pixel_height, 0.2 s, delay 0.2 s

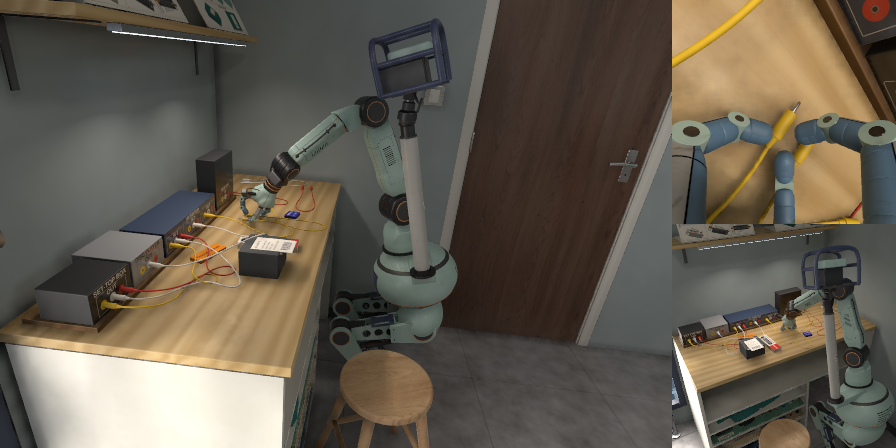R -274 555 1331, -53 83 17, -13 -28 95, 23, tips 0 -20 133, 17 9 133, -16 10 133. Base. Camera 569, 3 39 92, 100 -7 0

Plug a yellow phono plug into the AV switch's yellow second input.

R248219005500500500485t500507500i492495500m508495500 B500500500
